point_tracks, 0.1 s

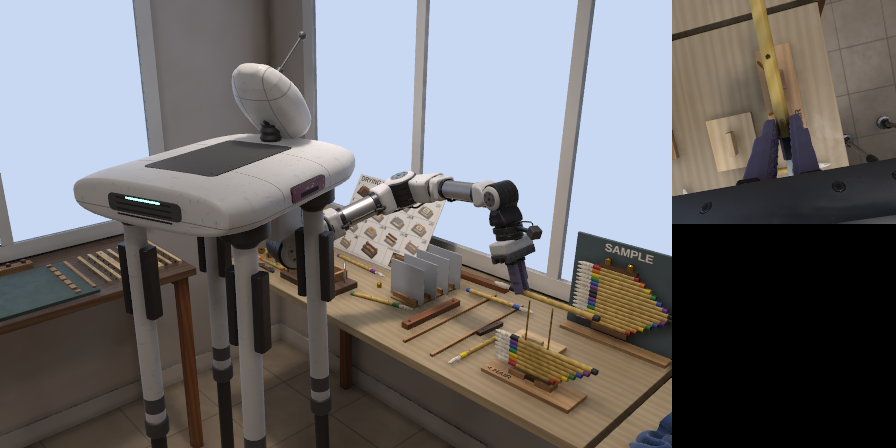R 437 151 1473, 24 97 7, -75 23 -63, 13. Base. Camera 1665, -1 -94 -33
0: (509.2, 237.6, 1.465)
1: (524.2, 284.8, 1.483)
2: (516.3, 288.9, 1.463)
base: (0.000, 0.000, 0.000)

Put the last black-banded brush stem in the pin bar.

0: (514.5, 239.1, 1.473)
1: (528.0, 286.8, 1.487)
2: (523.3, 289.2, 1.475)
